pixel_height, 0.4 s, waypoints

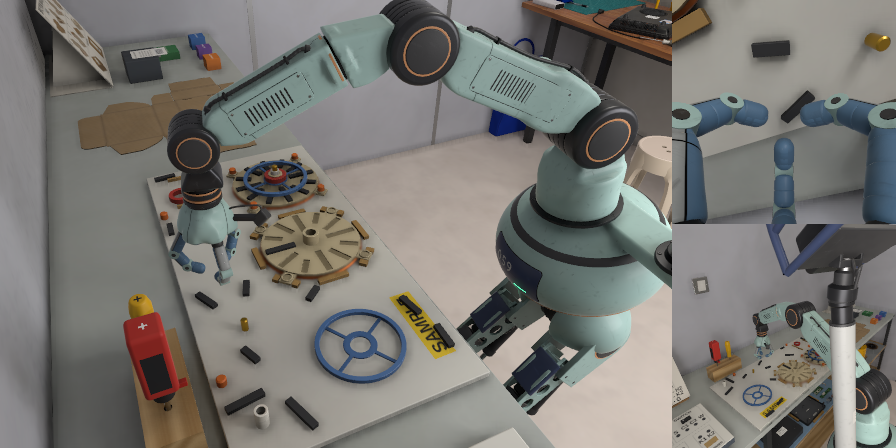R -211 609 675, -2 100 0, -47 -1 -88, 30, tips 0 -23 132, 20 12 133, -20 12 132. Base. Camera 678, 0 60 80, 100 0 0

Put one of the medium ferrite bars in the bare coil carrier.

R199279069499521498500t500500500i500500500m500500500 B500500500
